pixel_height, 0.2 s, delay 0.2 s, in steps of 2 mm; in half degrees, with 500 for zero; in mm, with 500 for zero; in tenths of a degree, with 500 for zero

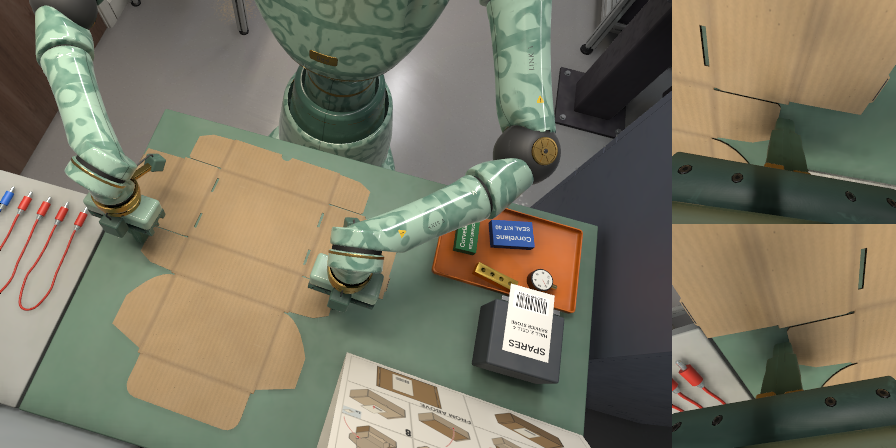R -317 797 263, -6 99 -15, 95 1 -32, 0. L 48 797 142, -7 98 -18, 95 1 -32, 0. Base. Camera 1591, 5 94 34, 100 -6 0

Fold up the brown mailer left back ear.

R140233401499500496500 L335300401501501504500 B500500500
